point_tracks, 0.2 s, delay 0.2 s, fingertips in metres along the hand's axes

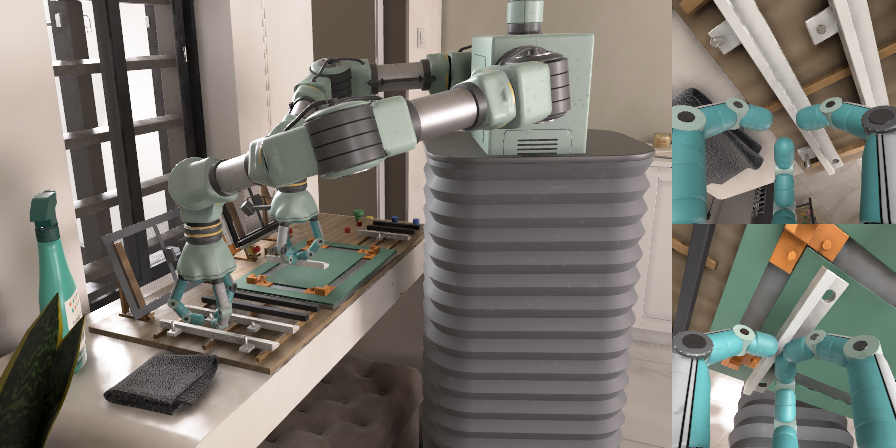R -80 74 1278, 4 96 29, 44 -28 85, 4, tips 0 -15 132, 6 5 132, -6 5 132. L -208 168 1060, 3 96 28, 43 -27 86, 23, tips 0 20 133, 17 -10 132, -17 -10 132. Base. Camera 504, -3 -96 -28
0: (292.1, 202.5, 1.243)
1: (292.6, 261.7, 1.268)
2: (298.5, 257.9, 1.288)
3 thumb: (0.000, -0.015, 0.132)
4 index: (0.006, 0.005, 0.132)
5 middle: (-0.006, 0.005, 0.132)
10: (204.7, 255.3, 1.027)
11: (218.7, 317.6, 1.079)
12: (203.3, 328.0, 1.042)
13 thumb: (0.000, 0.020, 0.133)
14 index: (0.017, -0.010, 0.132)
15 middle: (-0.017, -0.010, 0.132)
base: (0.000, 0.000, 0.000)

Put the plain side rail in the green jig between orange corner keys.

0: (281.6, 218.0, 1.223)
1: (282.2, 277.5, 1.249)
2: (287.3, 274.1, 1.266)
3 thumb: (0.000, -0.006, 0.127)
4 index: (-0.003, -0.002, 0.124)
5 middle: (0.003, -0.002, 0.124)
10: (204.8, 255.1, 1.027)
11: (218.8, 317.4, 1.079)
12: (203.3, 327.8, 1.042)
